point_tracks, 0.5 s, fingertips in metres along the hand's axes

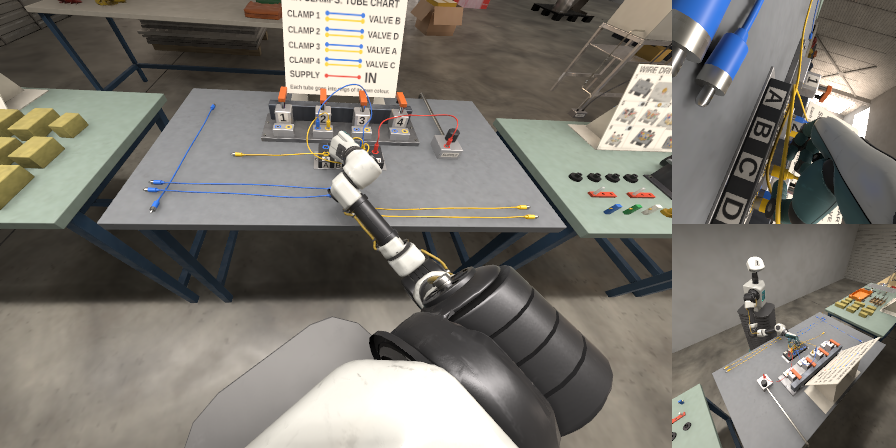R 46 -241 723, 40 -40 83, -88 -44 21, 15, tips 18 25 106, 17 67 108, 6 43 74, -10 40 66, -21 39 60. Base. Camera 504, 6 -58 -82
0: (334.5, 153.6, 0.624)
1: (354.1, 150.3, 0.720)
2: (344.5, 146.3, 0.727)
3 thumb: (0.018, 0.025, 0.106)
4 index: (0.017, 0.067, 0.108)
5 middle: (0.006, 0.043, 0.074)
6 ring: (-0.010, 0.040, 0.066)
7 little: (-0.021, 0.039, 0.060)
base: (0.000, 0.000, 0.000)

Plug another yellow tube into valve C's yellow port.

0: (324.7, 140.4, 0.555)
1: (348.2, 145.5, 0.655)
2: (339.0, 140.0, 0.663)
3 thumb: (0.017, 0.027, 0.107)
4 index: (0.018, 0.067, 0.108)
5 middle: (0.006, 0.044, 0.074)
